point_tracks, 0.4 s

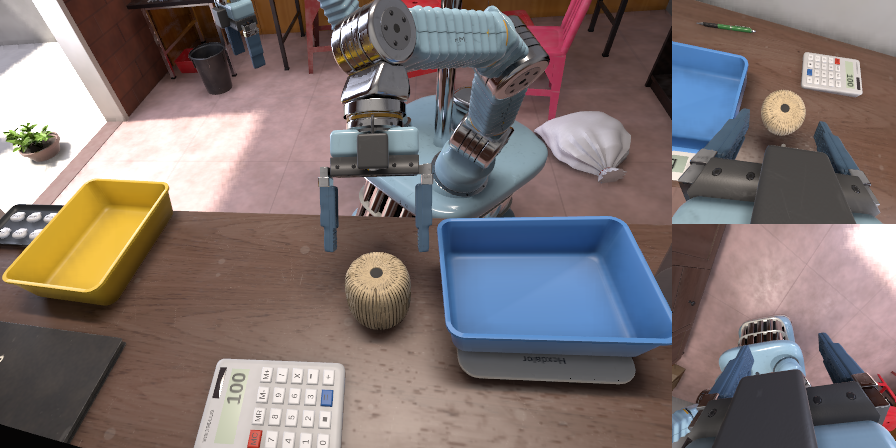R -206 -396 967, 13 67 73, -58 -54 61, 94. L 46 19 471, 2 100 6, -99 1 15, 94. Camera 447, -13 -68 -73
0: (231.2, -1.2, 0.879)
1: (258.5, 61.1, 0.932)
2: (236.4, 46.7, 1.001)
10: (373.7, 132.8, 0.463)
11: (326.1, 239.5, 0.479)
12: (426.1, 239.1, 0.462)

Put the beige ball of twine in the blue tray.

0: (231.3, -1.2, 0.879)
1: (258.5, 61.1, 0.932)
2: (236.4, 46.7, 1.001)
10: (376.6, 188.1, 0.477)
11: (330.0, 290.0, 0.493)
12: (427.3, 291.6, 0.475)
